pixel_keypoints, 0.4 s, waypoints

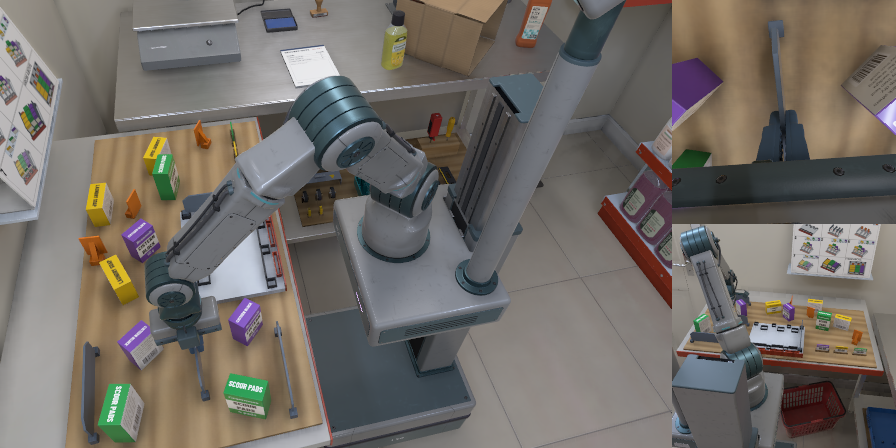R -263 228 920, -4 64 77, 95 -20 22, 3. Base. Camera 918, 4 -64 -77

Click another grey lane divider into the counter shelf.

R342588459352645463361639464 B500500500
